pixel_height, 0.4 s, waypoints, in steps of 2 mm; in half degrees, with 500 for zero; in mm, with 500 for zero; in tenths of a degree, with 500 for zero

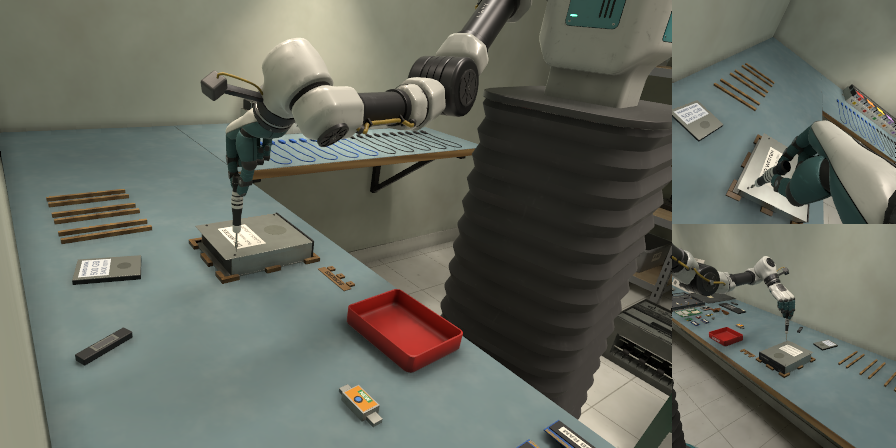R -130 259 726, -10 100 2, -53 -7 85, 4, tips 15 34 124, 16 62 125, 6 44 66, -9 40 59, -20 38 54. Base. Camera 1226, 4 40 92, 100 -9 0

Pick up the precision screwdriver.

R237186481500500500496t501512496i501489497m500500500r500500500l501500500 B500500500
